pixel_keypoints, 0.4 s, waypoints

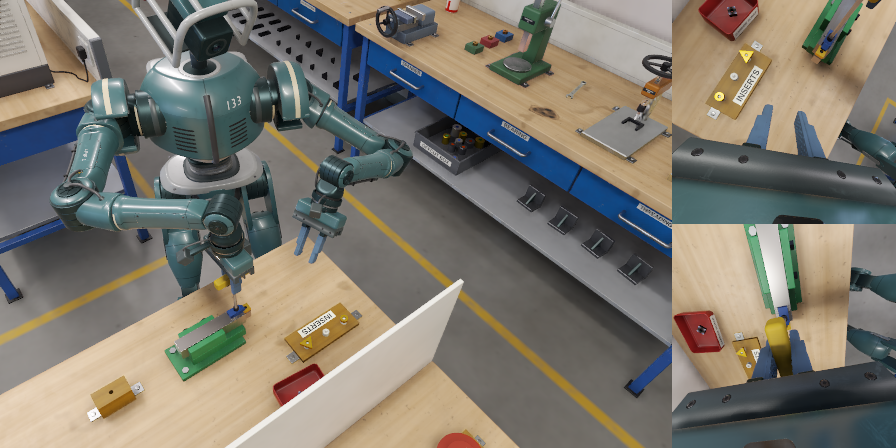R -221 128 1066, -6 70 71, -66 -57 49, 16. L -70 70 1167, -34 89 29, -84 -43 32, 30. Base. Camera 1042, 7 -69 -72

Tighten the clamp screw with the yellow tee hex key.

R391534502395595505398584501 L486474500 B500500500
